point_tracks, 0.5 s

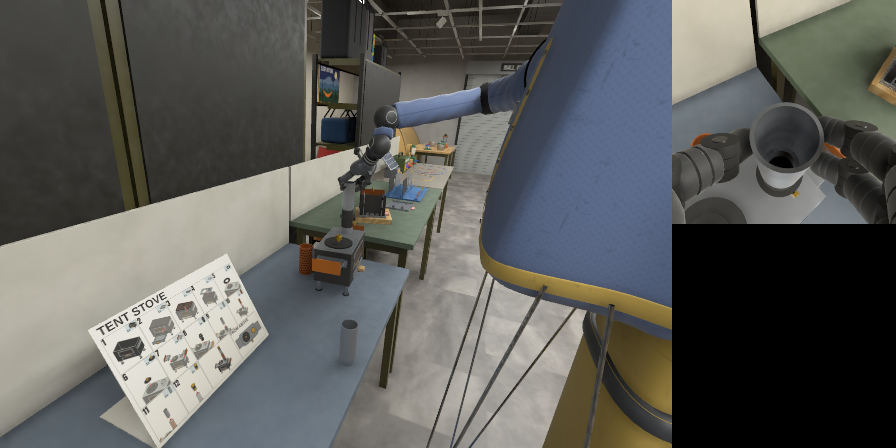R 59 -159 1381, -38 47 79, 85 -15 50, 42, tips 0 -33 176, 15 32 178, -15 32 178. Base. Camera 721, 5 -94 -34
0: (361.4, 168.3, 1.286)
1: (342.8, 186.1, 1.366)
2: (354.9, 184.8, 1.397)
3: (0.000, -0.033, 0.176)
4: (0.015, 0.032, 0.178)
5: (-0.015, 0.032, 0.178)
base: (0.000, 0.000, 0.000)

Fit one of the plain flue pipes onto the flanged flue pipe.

0: (361.2, 171.5, 1.290)
1: (344.1, 189.1, 1.374)
2: (353.3, 188.0, 1.397)
3: (0.000, -0.006, 0.166)
4: (0.015, 0.010, 0.171)
5: (-0.015, 0.010, 0.172)
